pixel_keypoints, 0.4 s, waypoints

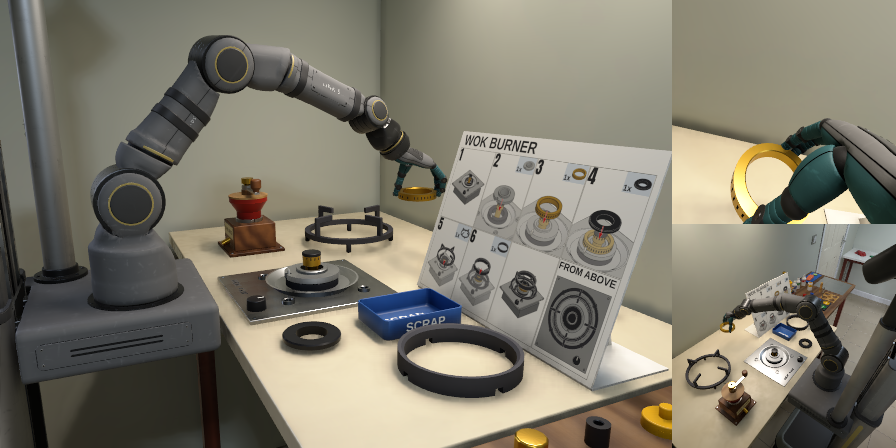R 178 -72 1214, 5 82 57, 100 -5 -2, 76, tips 12 -8 104, 18 79 106, 3 80 105. Base. Camera 1222, -1 -97 -23

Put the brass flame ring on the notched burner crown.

R555339485530419474564414497t503546499i499469497m501484499 B500500500
